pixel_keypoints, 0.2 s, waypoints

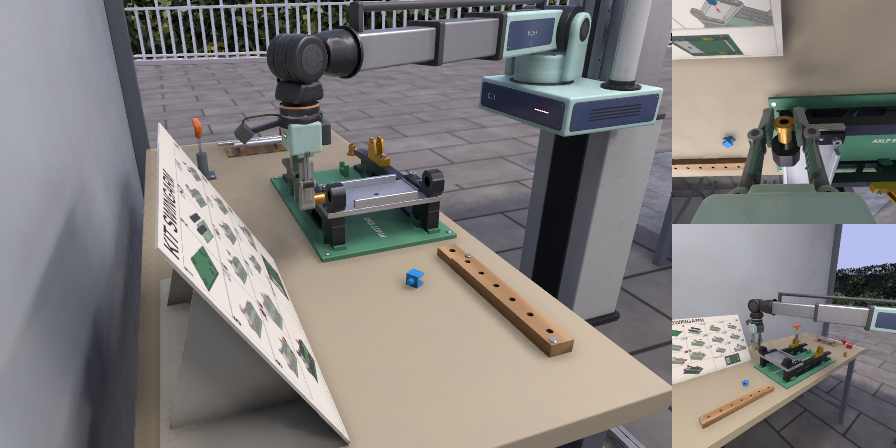R -55 -47 858, 2 91 42, -31 -39 86, 25. Base. Camera 1237, -3 -90 -43

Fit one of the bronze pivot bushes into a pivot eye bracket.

R467354501472460514469453490 B500500500
